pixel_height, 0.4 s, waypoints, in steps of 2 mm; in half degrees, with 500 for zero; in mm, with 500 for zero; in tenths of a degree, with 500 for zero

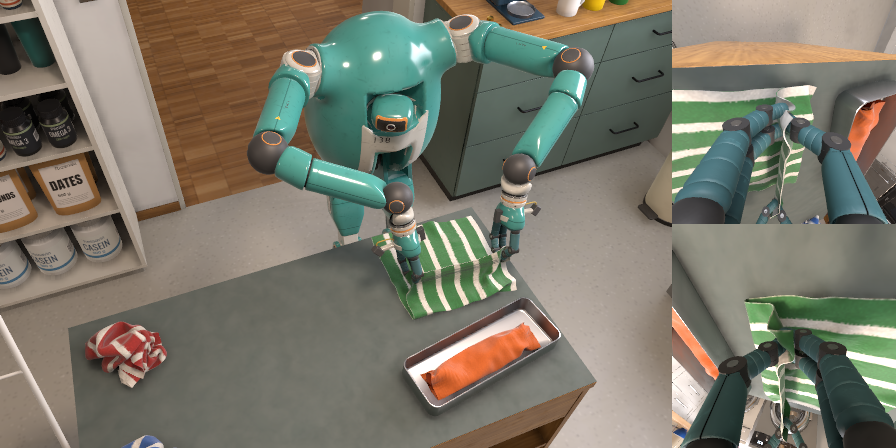R 182 1175 848, 23 94 -23, -31 30 90, 0, tips 0 -3 145, 12 2 146, -12 2 147. L 408 1177 917, -3 94 -33, 31 -30 -90, 0, tips 0 4 144, 12 -3 148, -12 0 147. Base. Camera 2101, -1 76 66, 100 1 0

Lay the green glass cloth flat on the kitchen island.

R408275450491500498500t500526484i500480489m500479487 L495252450490500497500t500476486i500523487m500520487
